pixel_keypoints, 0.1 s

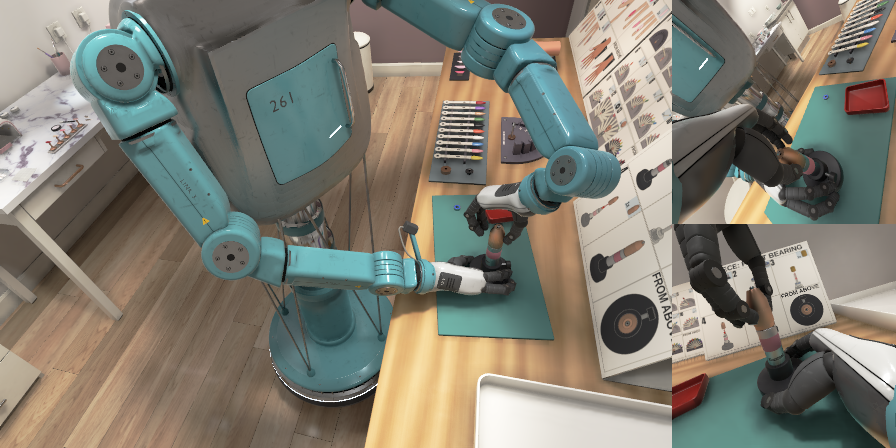R 301 87 836, 68 -14 72, 71 34 -61, 68, tips 17 13 125, 22 91 127, 5 100 125. L 292 16 760, 14 70 71, 74 40 -54, 33, tips 15 -22 124, 24 -70 125, 6 -70 125. Base. Camera 719, -14 -69 -71

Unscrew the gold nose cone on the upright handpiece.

R619585500630552495663574507t505531493i494490500m503480500 L666438498667522498647502500t499499500i500500500m500499500
